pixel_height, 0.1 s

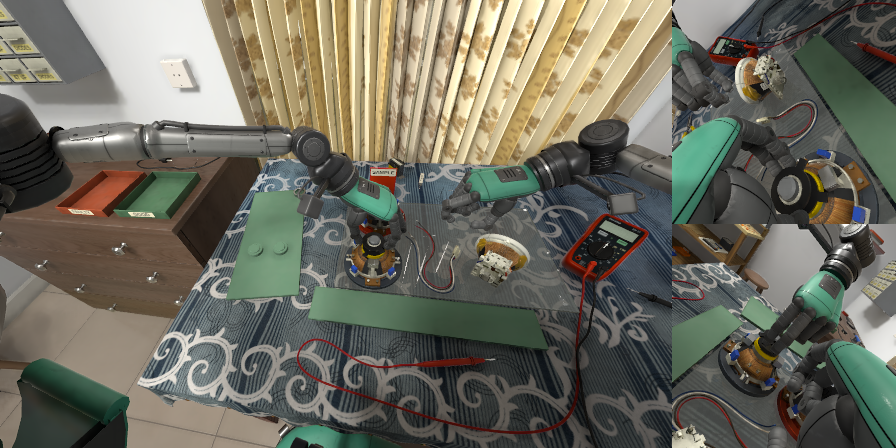R 210 367 323, -34 94 1, -94 -34 3, 22, tips 17 21 106, 17 73 108, 6 44 74, -10 40 66, -22 39 59. L 49 385 311, 0 100 2, -99 0 13, 38, tips 15 -19 124, 24 -72 125, 7 -73 125, -10 -42 57, -22 -41 52. Base. Head 18 36. Camera 473, -5 73 68, 100 6 0

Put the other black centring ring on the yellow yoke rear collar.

R458224106500500500501t500500500i500501500m500500500l500500499 L373239087500501500485t501492498i500503500m500504499r500501501l500500500 B500500500
